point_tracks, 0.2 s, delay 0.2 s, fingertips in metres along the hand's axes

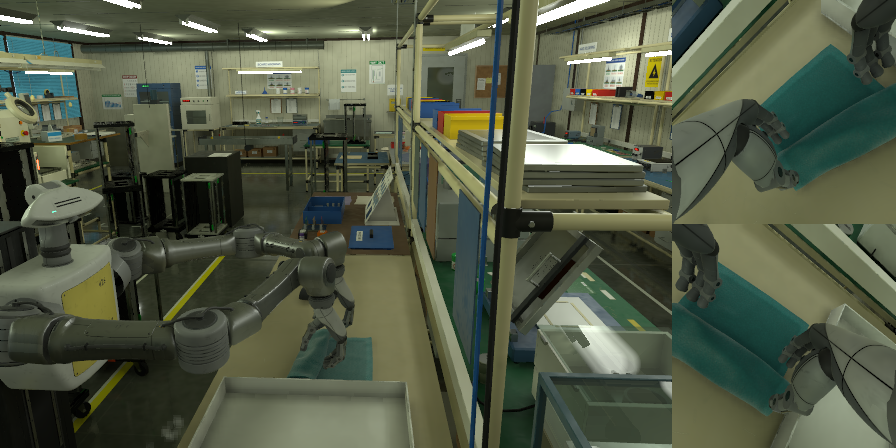R -51 337 1320, -50 81 30, 86 51 3, 53, tips 13 16 134, 25 85 136, 7 85 135, -11 86 132. L -27 290 1488, -50 81 31, -85 -52 -3, 53, tips 13 -16 134, 24 -85 136, 7 -85 136, -11 -86 131. Base. Camera 1560, -1 -96 -27
0: (338.5, 316.8, 1.284)
1: (303.6, 344.5, 1.318)
2: (327.5, 358.7, 1.321)
3 thumb: (0.013, 0.016, 0.134)
4 index: (0.025, 0.085, 0.136)
5 middle: (0.007, 0.085, 0.135)
6 ring: (-0.011, 0.086, 0.132)
10: (346.5, 289.9, 1.452)
11: (315.2, 314.8, 1.487)
12: (336.4, 327.4, 1.489)
13 thumb: (0.013, -0.016, 0.134)
14 index: (0.024, -0.085, 0.136)
15 middle: (0.007, -0.085, 0.136)
16 ring: (-0.011, -0.086, 0.131)
base: (0.000, 0.000, 0.000)

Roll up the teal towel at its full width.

0: (315.6, 310.4, 1.287)
1: (293.2, 347.4, 1.324)
2: (320.2, 354.4, 1.320)
3 thumb: (0.013, 0.017, 0.134)
5 middle: (0.007, 0.086, 0.135)
10: (326.6, 284.5, 1.456)
11: (306.1, 317.6, 1.494)
12: (330.1, 323.9, 1.490)
14 index: (0.024, -0.086, 0.136)
